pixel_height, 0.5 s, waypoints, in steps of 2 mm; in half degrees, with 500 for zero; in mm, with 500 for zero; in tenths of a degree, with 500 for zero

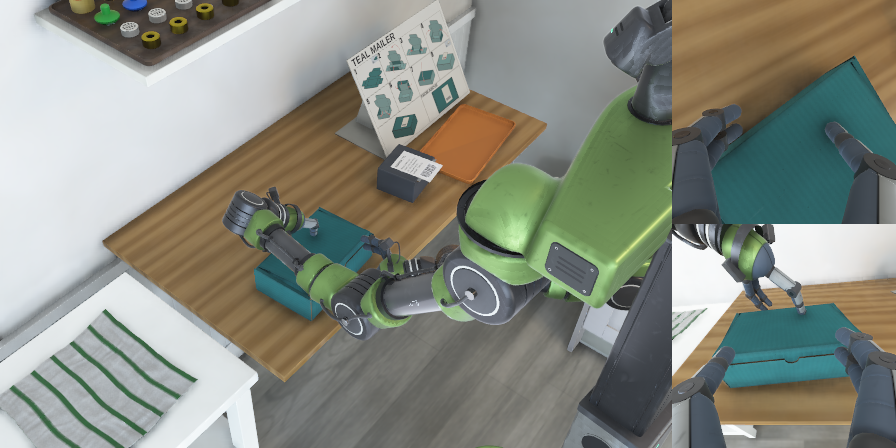R 34 1221 1095, -76 31 58, 61 0 79, 112, tips 0 -65 146, 12 64 147, -12 64 147. L -106 1253 1195, 6 90 43, 96 -16 22, 92, tips 0 55 145, 12 -54 147, -12 -54 146. Base. Camera 2221, 0 71 70, 100 0 0

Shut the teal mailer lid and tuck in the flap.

R350254509500500500501t500500500i500501500m500500500 L290242476497501505499t500499501i500500500m500500500
